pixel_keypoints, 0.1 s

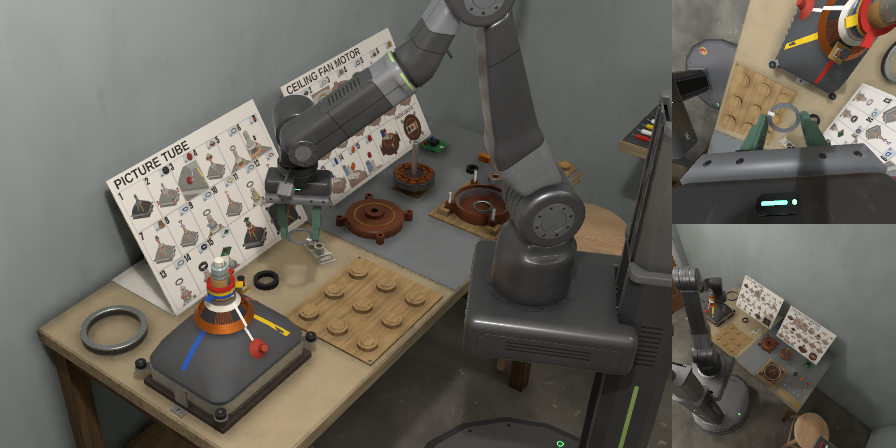R -65 13 1635, 1 81 59, -99 -6 9, 47. Base. Camera 1198, 0 -81 -58

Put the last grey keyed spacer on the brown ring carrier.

R432423471452511472419508471 B500500500
